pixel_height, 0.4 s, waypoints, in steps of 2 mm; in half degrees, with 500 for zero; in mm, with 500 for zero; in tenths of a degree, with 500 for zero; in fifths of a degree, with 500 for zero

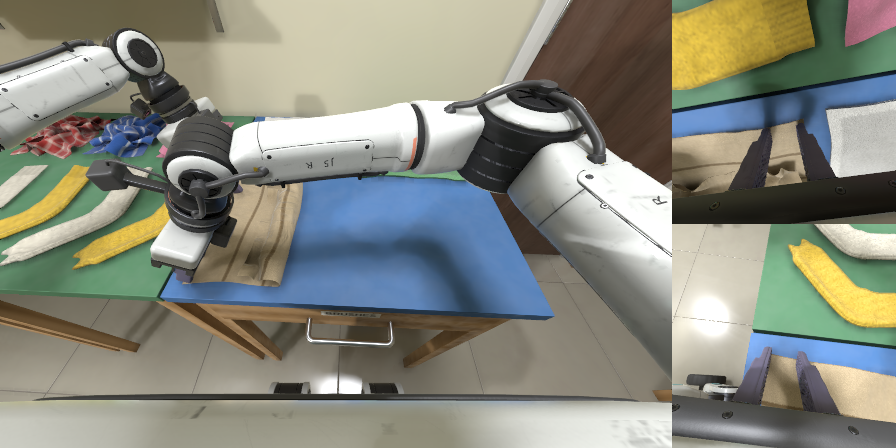R -255 361 196, -50 87 2, 7 1 100, 36. L -230 362 416, 31 95 -1, 7 -1 100, 36. Base. Head 0 52. Camera 1179, 0 78 62, 100 0 0

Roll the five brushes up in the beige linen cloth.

R191264408500500500499 L239182406 B500500500 E501500
